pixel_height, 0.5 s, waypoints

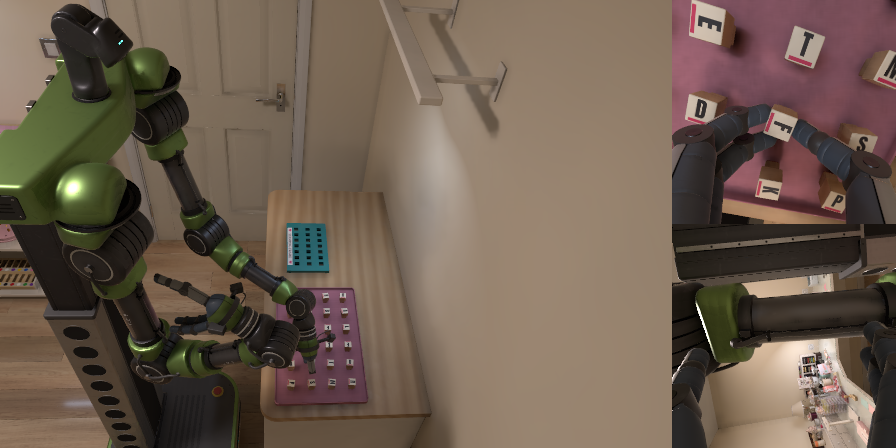R -257 829 600, -97 11 22, 10 99 -3, 126, tips 0 -75 146, 12 74 147, -12 74 147. L 51 1372 798, 12 99 4, 21 2 -98, 13, tips 0 14 144, 12 -18 146, -12 -13 145. Base. Camera 1410, 7 69 72, 100 -10 0

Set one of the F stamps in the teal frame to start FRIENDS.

R170303581 L312350080499495499487t500491496i500513496m500503500 B500500500
